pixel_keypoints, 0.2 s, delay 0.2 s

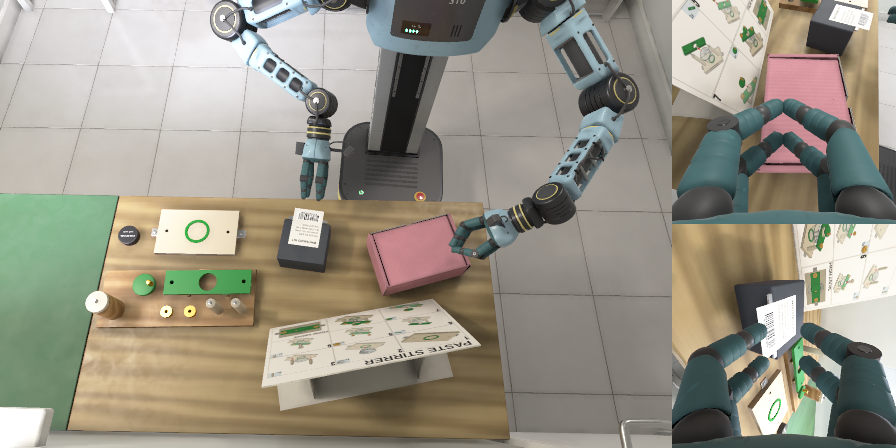R -57 -76 1124, -11 98 16, -10 15 -98, 29, tips 19 -23 131, 19 23 131, -19 23 131, -19 -23 131. L 284 52 1039, -76 43 48, -27 -89 37, 0, tips 19 5 131, 19 -8 131, -19 -7 131, -19 6 131. Base. Camera 1136, 0 -38 -93

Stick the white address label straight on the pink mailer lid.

R479381499475451497473453503i500500500m500500500r500500500 L670499500t500497499i500503498m500503498r500497498
